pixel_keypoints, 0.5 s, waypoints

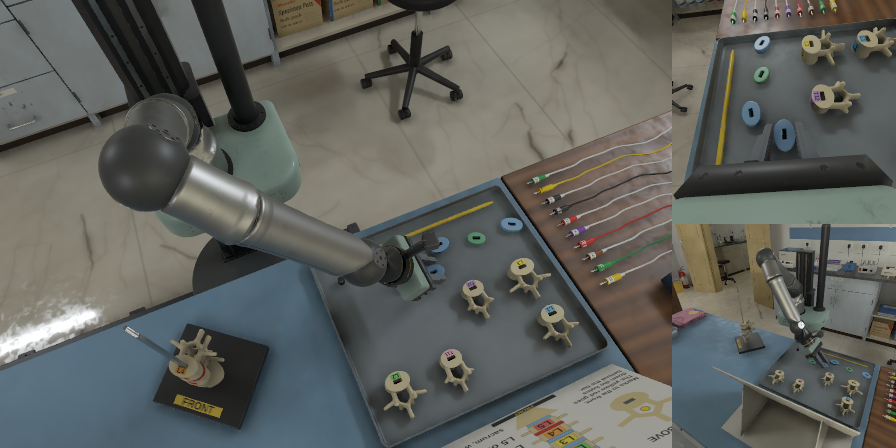R 190 90 939, 66 13 74, 37 81 -47, 30. Base. Camera 904, -7 -48 -87

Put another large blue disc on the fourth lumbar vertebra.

R544542408579539413589567416 B500500500
